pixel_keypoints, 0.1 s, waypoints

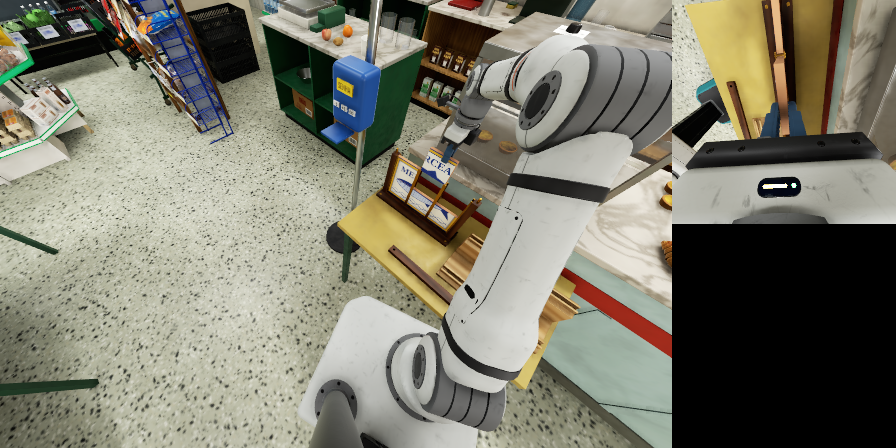R 355 -212 713, 1 53 85, 73 -58 36, 12. Base. Camera 812, 0 -54 -84

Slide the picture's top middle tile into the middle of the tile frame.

R627352509607404511610400505 B501500500
